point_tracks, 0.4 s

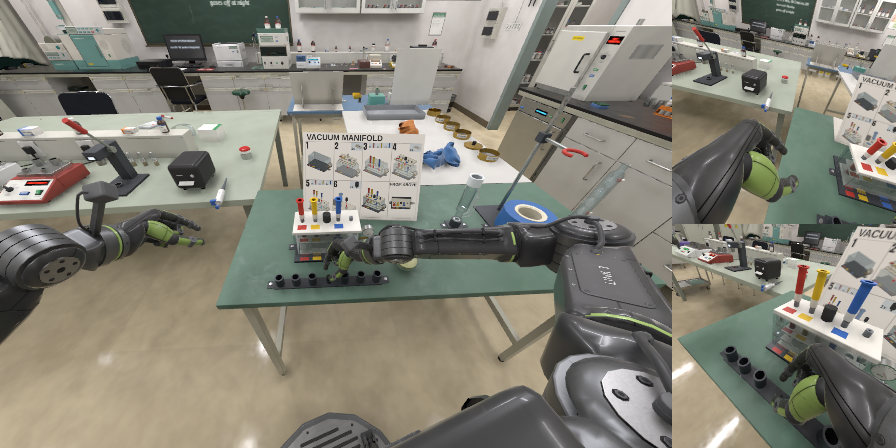R -17 128 606, -46 78 43, -39 -61 68, 13, tips 15 27 124, 15 66 126, 6 44 74, -10 40 66, -21 39 59. L -308 22 493, 59 26 76, 55 56 -62, 20, tips 15 -22 125, 15 -72 126, 6 -44 74, -10 -40 66, -21 -39 60. Base. Head -19 42. Camera 550, 0 -74 -67
0: (350.3, 237.2, 0.554)
1: (330.9, 275.1, 0.595)
2: (326.4, 265.9, 0.617)
3: (0.015, 0.027, 0.124)
4: (0.015, 0.066, 0.126)
5: (0.006, 0.044, 0.074)
6: (-0.010, 0.040, 0.066)
7: (-0.021, 0.039, 0.059)
10: (123.6, 217.5, 0.402)
11: (196.5, 238.4, 0.481)
12: (193.5, 227.7, 0.506)
13: (0.015, -0.022, 0.125)
14: (0.015, -0.072, 0.126)
15: (0.006, -0.044, 0.074)
16: (-0.010, -0.040, 0.066)
17: (-0.021, -0.039, 0.060)
base: (0.000, 0.000, 0.000)
head: (-0.329, 0.733)

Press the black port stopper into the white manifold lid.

0: (350.0, 242.3, 0.566)
1: (330.9, 279.0, 0.607)
2: (326.6, 269.9, 0.629)
4: (0.015, 0.067, 0.126)
6: (-0.010, 0.041, 0.066)
7: (-0.021, 0.039, 0.060)
10: (123.7, 217.5, 0.402)
11: (196.5, 238.4, 0.481)
12: (193.6, 227.7, 0.506)
13: (0.015, -0.022, 0.124)
14: (0.014, -0.072, 0.125)
16: (-0.010, -0.040, 0.065)
